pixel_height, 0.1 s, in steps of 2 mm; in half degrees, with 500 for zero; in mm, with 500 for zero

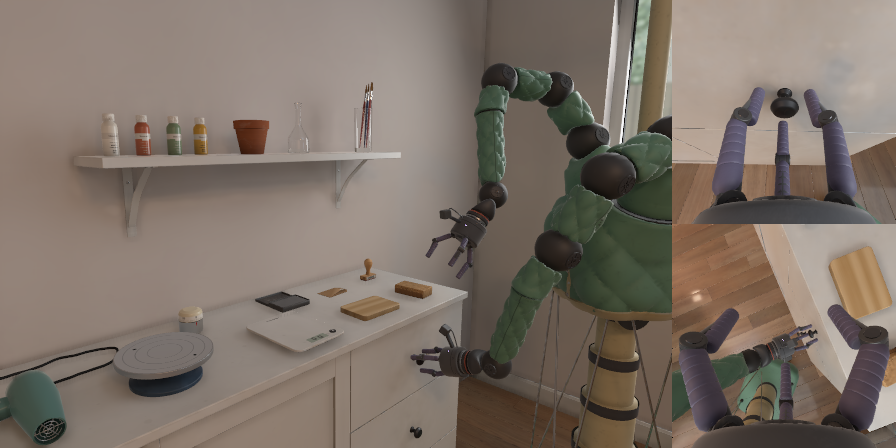R 293 325 1187, -58 77 -25, -70 -32 64, 102. L 256 636 1273, -67 29 68, 52 -48 71, 52. Camera 726, 0 17 99, 100 0 0

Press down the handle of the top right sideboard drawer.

R444266200 L418359044500500500460
